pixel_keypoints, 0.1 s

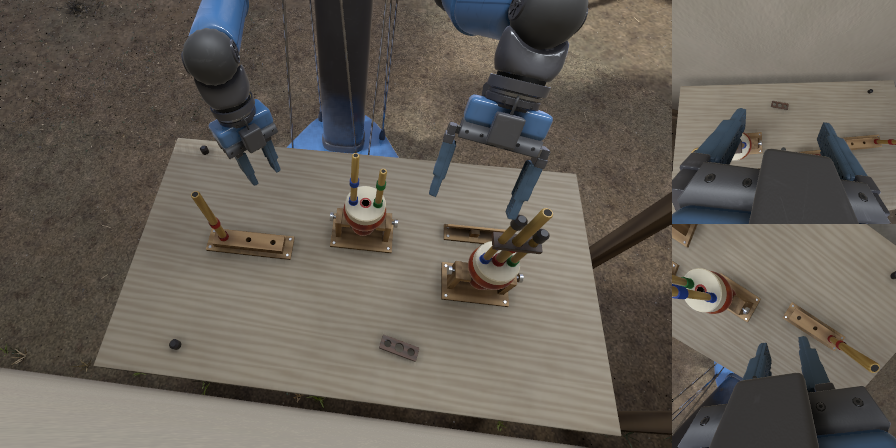R -137 -100 725, 18 62 77, -81 53 -23, 38. L 186 -37 523, -21 88 43, -94 -30 16, 94. Base. Camera 881, -2 -43 -90

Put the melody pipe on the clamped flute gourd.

R370348504412414502386438501 L671323500 B500500500
